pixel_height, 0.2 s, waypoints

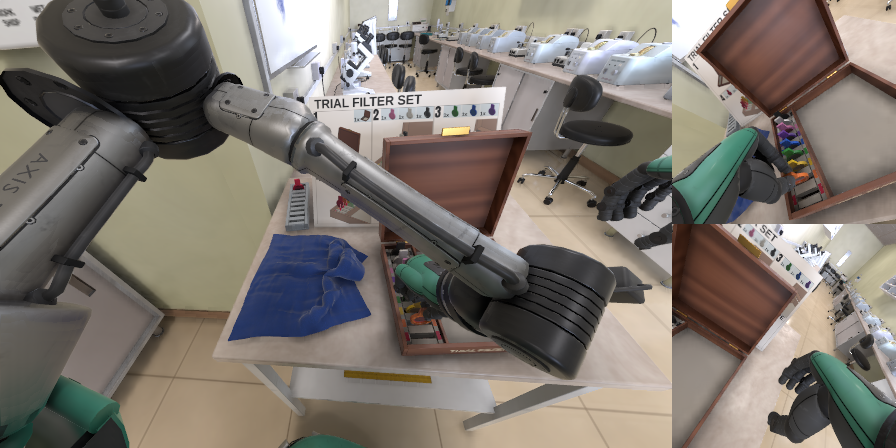R 403 243 234, 0 100 1, 4 -1 100, 40, tips 15 19 124, 21 74 125, 4 74 125, -12 75 122, -28 77 109. L 122 344 174, -3 100 -2, 13 -2 -99, 0, tips 15 -36 125, 17 -52 126, 6 -43 70, -10 -41 61, -22 -40 56. Base. Head 17 31. Camera 424, -4 67 74, 100 6 0

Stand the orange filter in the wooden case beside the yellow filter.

R627225180500500500501t500500500i500500500m500500500r500500500l500500500 L424309068t501494499i500501499m500500500r500500500l500500500 B500500500 E500500
